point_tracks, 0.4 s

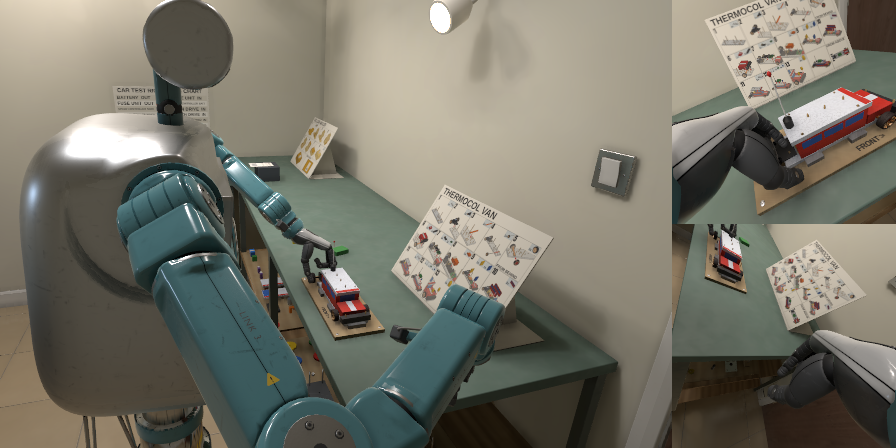R 188 264 709, -4 94 35, 44 -30 85, 8, tips 16 30 124, 15 63 125, 7 44 75. L -42 143 1210, 9 100 -1, -95 9 -31, 24, tips 15 -20 125, 15 -74 125, 6 -44 74. Base. Camera 600, 4 -94 -35
0: (463.9, 324.7, 0.667)
1: (451.4, 395.1, 0.697)
2: (455.4, 384.2, 0.721)
3: (0.016, 0.030, 0.124)
4: (0.015, 0.063, 0.125)
5: (0.007, 0.044, 0.075)
10: (315.5, 231.6, 1.212)
11: (311.7, 276.8, 1.203)
12: (327.4, 274.8, 1.217)
13: (0.015, -0.020, 0.125)
14: (0.015, -0.074, 0.125)
15: (0.006, -0.044, 0.074)
base: (0.000, 0.000, 0.000)

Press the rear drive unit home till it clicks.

0: (464.1, 324.6, 0.667)
1: (451.6, 395.0, 0.697)
2: (455.5, 384.2, 0.721)
3: (0.016, 0.030, 0.125)
4: (0.016, 0.064, 0.125)
10: (315.5, 232.4, 1.212)
11: (311.6, 277.6, 1.204)
12: (327.5, 275.5, 1.218)
13: (0.015, -0.020, 0.124)
